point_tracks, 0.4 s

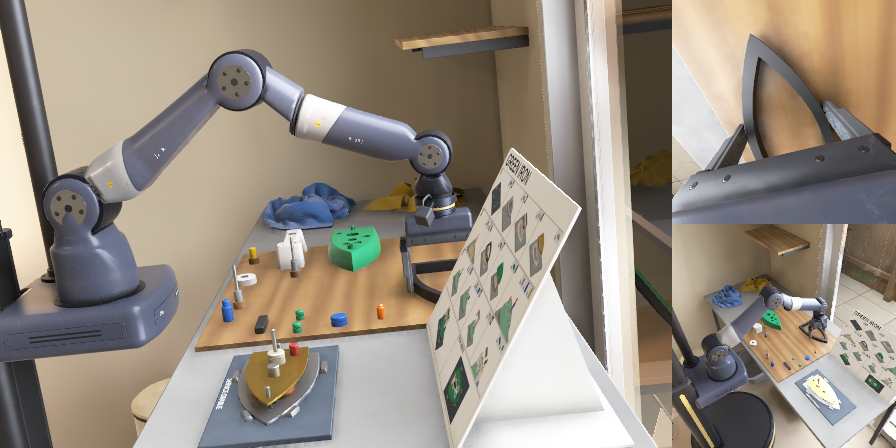R 183 98 1484, 12 97 22, -99 11 7, 102. Base. Camera 1269, -12 -97 -22
0: (435.7, 212.3, 1.458)
1: (478.2, 276.8, 1.480)
2: (406.6, 284.2, 1.489)
base: (0.000, 0.000, 0.000)

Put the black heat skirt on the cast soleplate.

0: (433.8, 200.3, 1.453)
1: (473.3, 265.5, 1.476)
2: (408.1, 272.4, 1.483)
